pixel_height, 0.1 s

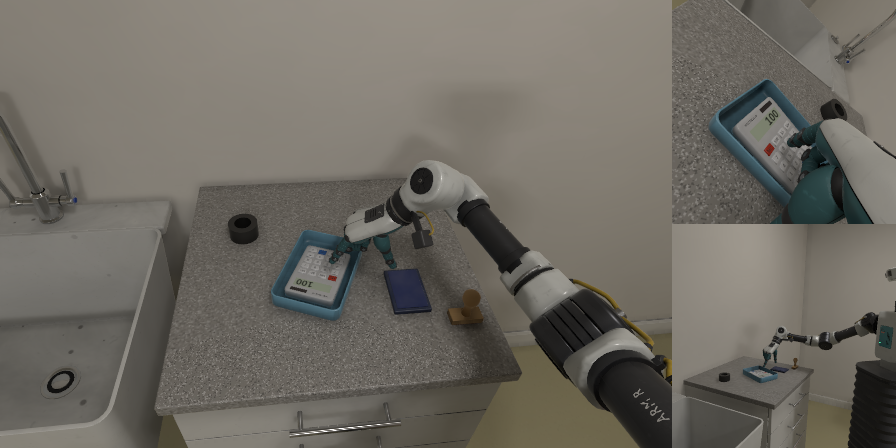R 70 605 588, 1 100 8, -100 0 10, 72, tips 14 -12 123, 16 106 124, 6 44 69, -10 40 60, -22 40 55. Camera 675, 2 66 76, 100 -3 0

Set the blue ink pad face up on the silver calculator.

R390266065500486500500t500499500i499500500m500500505r500501504l501498503
